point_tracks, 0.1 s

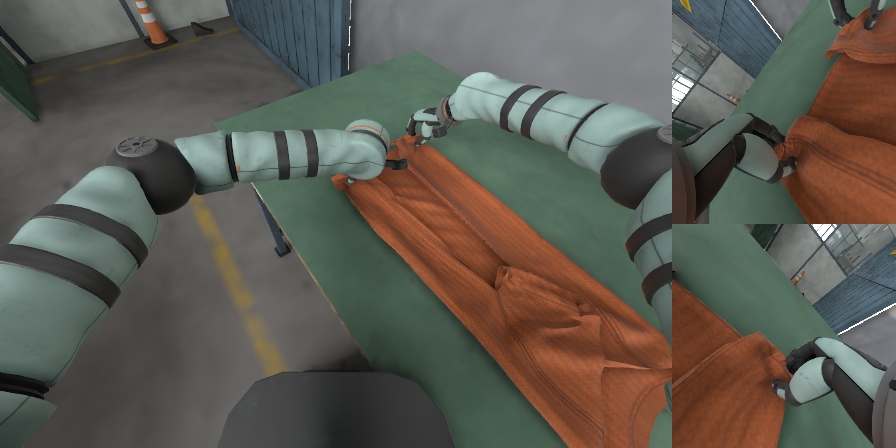R 210 -214 672, 0 53 85, -50 -74 45, 4, tips 14 35 101, 18 51 104, 3 53 104. L 27 -105 605, 0 53 85, 28 81 -51, 7, tips 13 -33 102, 17 -51 104, 4 -54 104. Base. Head 0 45. Camera 469, 0 -53 -85
0: (429.6, 98.5, 0.570)
1: (418.0, 144.2, 0.667)
2: (412.0, 138.7, 0.678)
3: (0.014, 0.035, 0.101)
4: (0.018, 0.051, 0.104)
5: (0.003, 0.053, 0.104)
10: (348.9, 137.2, 0.503)
11: (348.3, 182.6, 0.598)
12: (344.8, 174.3, 0.612)
13: (0.013, -0.033, 0.102)
14: (0.017, -0.051, 0.104)
15: (0.004, -0.054, 0.104)
base: (0.000, 0.000, 0.000)
head: (0.001, 0.786)

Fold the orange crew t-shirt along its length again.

0: (428.9, 99.7, 0.573)
1: (417.3, 144.9, 0.670)
2: (411.7, 139.7, 0.680)
3: (0.013, 0.033, 0.103)
4: (0.017, 0.050, 0.104)
5: (0.003, 0.051, 0.103)
10: (348.6, 138.4, 0.506)
11: (347.5, 182.3, 0.603)
12: (344.9, 176.1, 0.613)
13: (0.013, -0.036, 0.102)
14: (0.017, -0.048, 0.104)
15: (0.004, -0.052, 0.105)
head: (0.001, 0.784)
